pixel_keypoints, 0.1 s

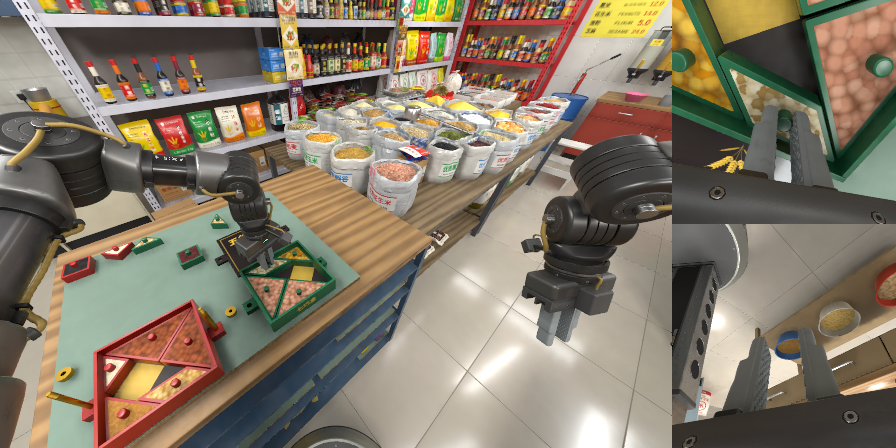R 379 192 390, 7 95 30, 98 -12 13, 24. L -197 112 642, 0 75 66, -59 53 -61, 12. Base. Camera 572, 0 -75 -66

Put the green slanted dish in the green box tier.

R732572500704666499726659499 L421513502429561507434555496 B500500500
